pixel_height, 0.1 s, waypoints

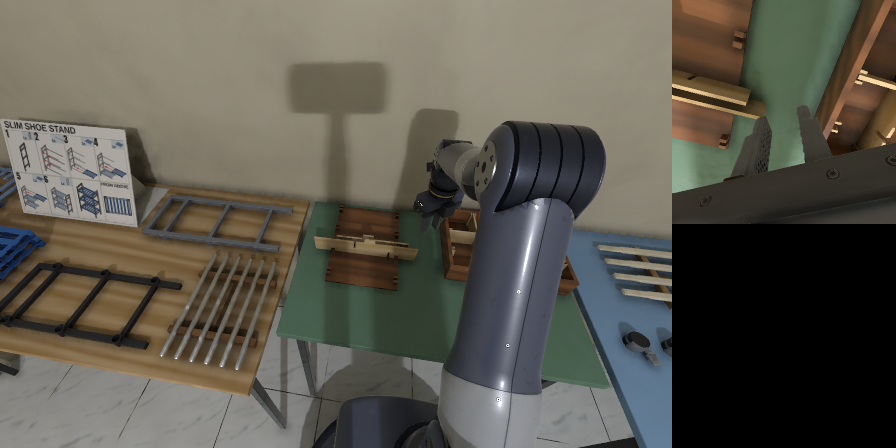R 255 596 536, 0 100 0, 92 0 40, 29. Base. Camera 718, 0 74 67, 100 0 0

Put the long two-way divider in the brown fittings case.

R398224122500465501500 B500500500
